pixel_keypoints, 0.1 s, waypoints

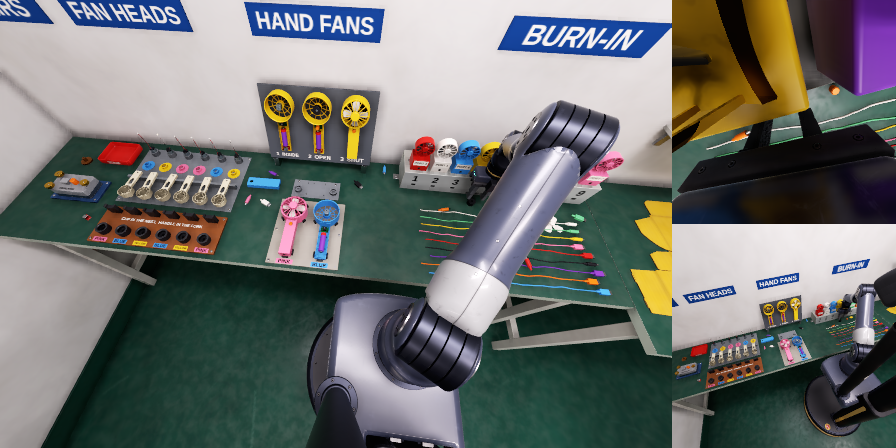R 490 -99 859, 0 50 87, 99 11 -6, 37. Base. Camera 743, 0 -49 -87

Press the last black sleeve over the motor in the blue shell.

R658422500630455500647458500 B501500500
